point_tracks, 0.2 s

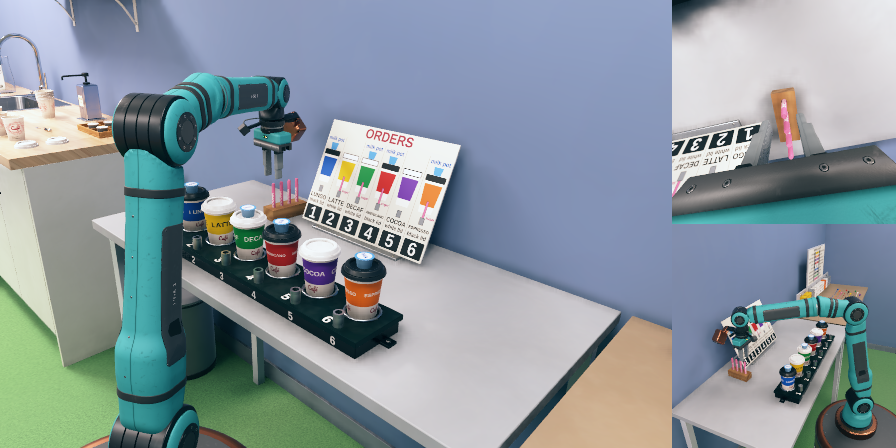R -179 -146 1503, -2 93 38, -72 -28 64, 35. Base. Camera 572, 2 -93 -37
0: (271.1, 129.9, 1.458)
1: (278.4, 173.9, 1.486)
2: (266.0, 169.7, 1.520)
base: (0.000, 0.000, 0.000)

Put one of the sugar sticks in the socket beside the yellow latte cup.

0: (271.3, 136.1, 1.464)
1: (278.6, 179.8, 1.492)
2: (266.2, 175.5, 1.527)
